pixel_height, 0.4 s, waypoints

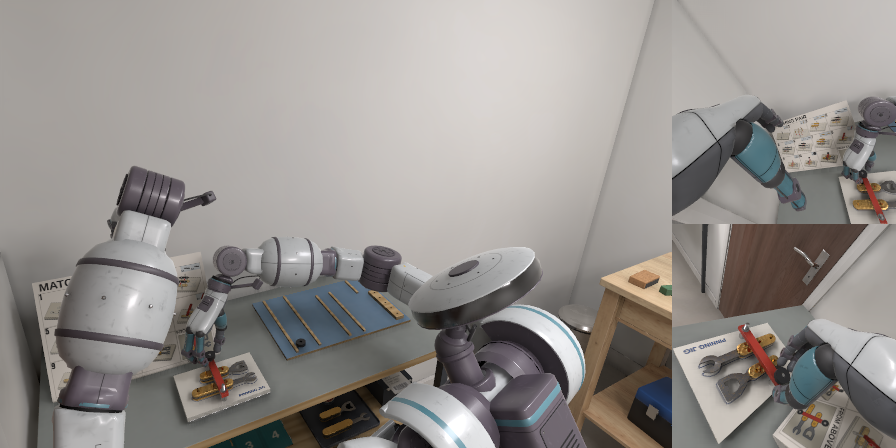R -312 809 968, -1 100 1, -52 0 -85, 36, tips 21 30 153, 34 86 155, 9 86 154. L -366 434 793, -11 97 23, 71 24 -67, 119, tips 22 14 152, 30 -130 154, 6 -130 154. Base. Camera 884, 1 40 92, 100 -3 0

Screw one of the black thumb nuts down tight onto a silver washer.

R208352074499415498501t500500500i500499500m500500500 L143258449 B500500500
